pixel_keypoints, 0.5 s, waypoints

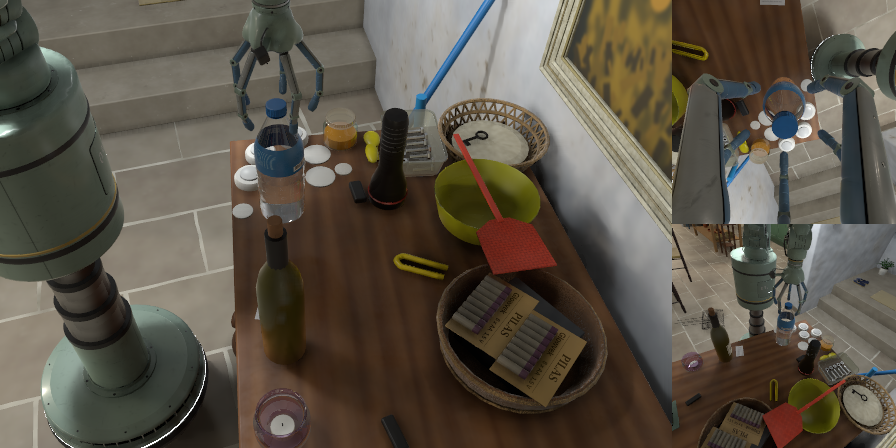R -107 -209 1070, -3 68 73, -50 -64 58, 114, tips 0 -64 192, 60 -20 192, 37 51 192, -37 51 192, -60 -19 192. Camera 902, 2 -68 -73

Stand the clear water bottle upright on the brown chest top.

R439303562457410560428354554t500506500i496502500m498497500r502497500l503501499
